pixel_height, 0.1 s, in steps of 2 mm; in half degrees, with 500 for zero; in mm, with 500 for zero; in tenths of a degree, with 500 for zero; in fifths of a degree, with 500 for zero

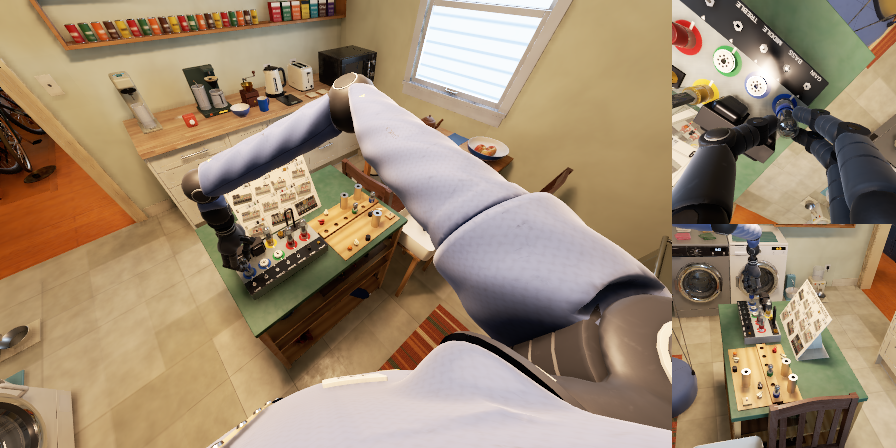R -342 735 451, 0 100 0, -25 0 -97, 15, tips 0 -18 176, 15 20 178, -15 19 178. Base. Head -17 49. Camera 1733, 1 76 65, 100 -1 0

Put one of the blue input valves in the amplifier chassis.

R243259498499500500485t500521491i500482494m500482493 B500500500
